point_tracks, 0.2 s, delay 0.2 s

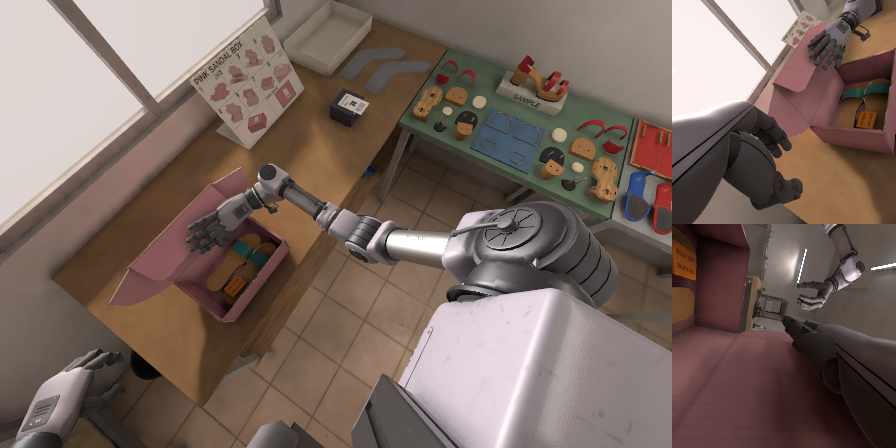R -373 -7 713, -95 7 30, -14 75 -64, 30, tips 56 104 75, 30 143 97, 5 154 101, -20 145 98, -44 122 85. L -456 310 498, -10 25 96, 26 94 -22, 36, tips 15 -21 124, 23 -73 125, 5 -73 125, -13 -73 122, -34 -73 110. Base. Camera 1676, 0 -36 -93
0: (242.5, 217.6, 0.677)
1: (212.3, 214.6, 0.729)
2: (204.1, 227.2, 0.697)
3: (0.056, 0.104, 0.075)
4: (0.030, 0.143, 0.097)
5: (0.005, 0.154, 0.101)
6: (-0.020, 0.145, 0.098)
7: (-0.044, 0.122, 0.085)
10: (53.8, 400.1, 0.382)
11: (114.3, 388.5, 0.491)
12: (112.5, 359.1, 0.504)
13: (0.015, -0.021, 0.124)
14: (0.023, -0.073, 0.125)
15: (0.005, -0.073, 0.125)
16: (-0.013, -0.073, 0.122)
17: (-0.034, -0.073, 0.110)
base: (0.000, 0.000, 0.000)

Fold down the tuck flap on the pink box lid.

0: (242.1, 215.7, 0.642)
1: (220.6, 220.9, 0.720)
2: (210.6, 231.7, 0.685)
3: (0.056, 0.104, 0.074)
4: (0.030, 0.144, 0.097)
5: (0.005, 0.150, 0.106)
6: (-0.020, 0.144, 0.098)
10: (53.9, 400.2, 0.382)
11: (114.4, 388.6, 0.491)
12: (112.6, 359.2, 0.504)
13: (0.015, -0.022, 0.124)
14: (0.023, -0.072, 0.125)
15: (0.005, -0.072, 0.125)
16: (-0.013, -0.072, 0.122)
17: (-0.033, -0.073, 0.110)
